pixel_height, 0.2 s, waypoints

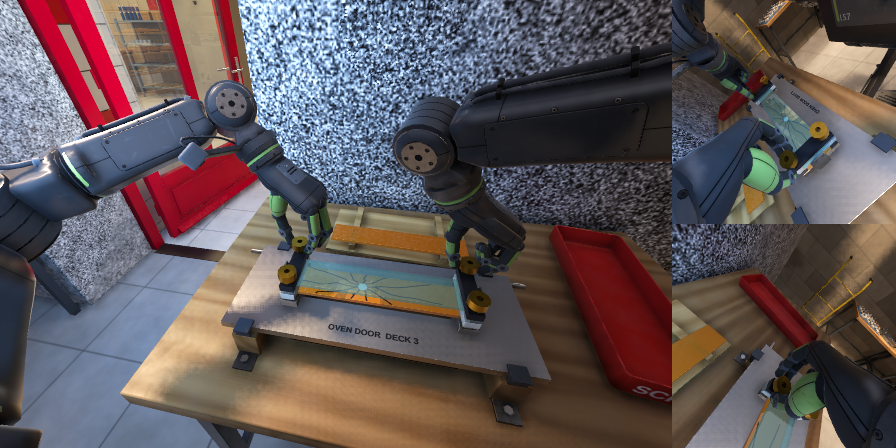R 205 297 300, -1 100 1, 100 1 -9, 22, tips 16 27 125, 24 64 126, 6 65 126, -10 40 66, -22 39 60. L -59 297 351, -1 100 0, -93 -1 38, 22, tips 15 -27 124, 24 -65 126, 7 -64 125, -10 -41 66, -22 -39 59. Base. Camera 429, 0 60 80, 100 0 0

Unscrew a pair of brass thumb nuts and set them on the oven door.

R469261134500447500484t500512497i499495499m500494498r500500499l501500499 L299241133501448500484t502485495i499507497m499506497r500500498l501500499
